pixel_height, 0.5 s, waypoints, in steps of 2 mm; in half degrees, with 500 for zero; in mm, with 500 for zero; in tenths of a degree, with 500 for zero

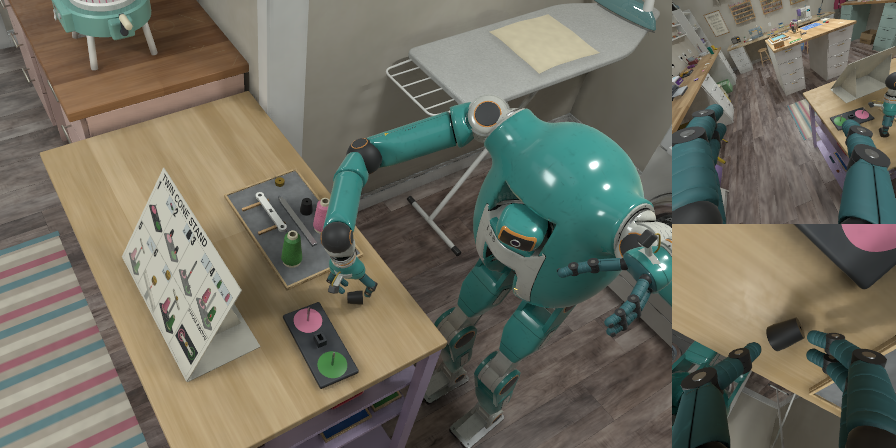R 148 1354 973, 27 96 9, -88 21 42, 50, tips 0 -34 145, 12 33 146, -12 33 146. L 501 893 647, -87 38 -32, -23 28 93, 126, tips 0 75 145, 12 -74 147, -12 -74 147. Base. Camera 2207, 6 75 66, 100 -7 0

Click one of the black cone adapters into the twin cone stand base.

R353288428517538488501t500500500i500500500m500501500 L588296657 B500500500
